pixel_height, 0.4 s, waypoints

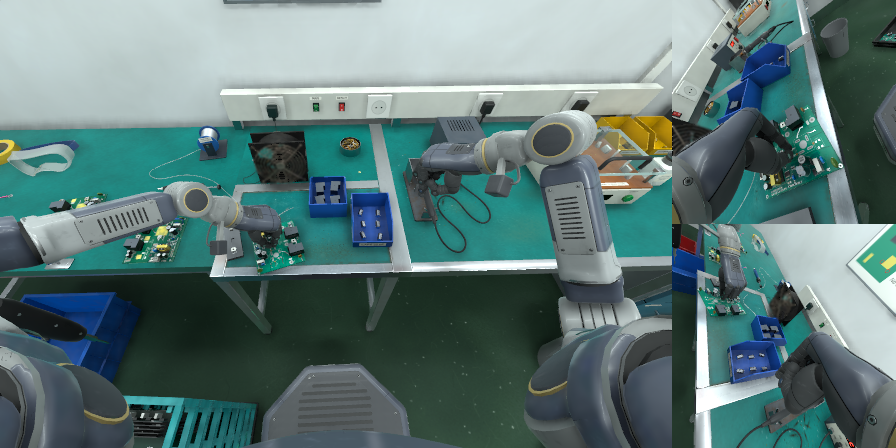R 185 412 378, -11 99 8, -78 -14 61, 0, tips 21 44 80, 17 46 124, 6 43 74, -10 40 66, -22 39 60. L -167 578 351, -1 100 0, -92 -1 -38, 0, tips 15 -40 124, 17 -51 126, 6 -44 68, -10 -41 61, -21 -40 55. Base. Head -2 54. Camera 604, 0 81 58, 100 0 0

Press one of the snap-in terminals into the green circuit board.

R422191192500499500500t500500500i499502500m500500500r500500501l500500501 L271247006500500499500t502483494i503517493m500500498r500499498l500499498 B501500500
